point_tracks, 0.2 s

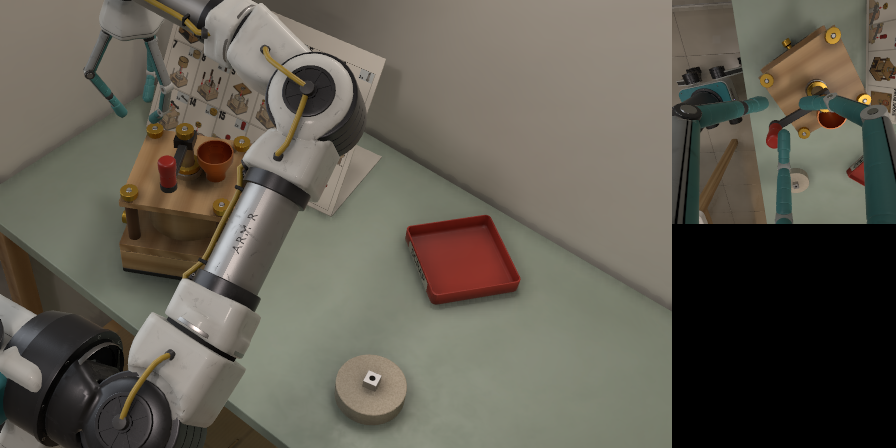R -285 -171 1399, -7 67 73, 95 -18 26, 39, tips 0 -26 200, 22 13 200, -22 13 200. Camera 1272, 7 -67 -74
0: (133.1, 39.2, 1.311)
1: (119.7, 109.2, 1.391)
2: (160.3, 103.1, 1.406)
3: (0.000, -0.026, 0.200)
4: (0.022, 0.013, 0.200)
5: (-0.022, 0.013, 0.200)

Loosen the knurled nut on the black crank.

0: (150.2, 35.3, 1.326)
1: (135.7, 101.9, 1.410)
2: (176.5, 101.5, 1.417)
4: (0.023, 0.013, 0.200)
5: (-0.023, 0.013, 0.200)
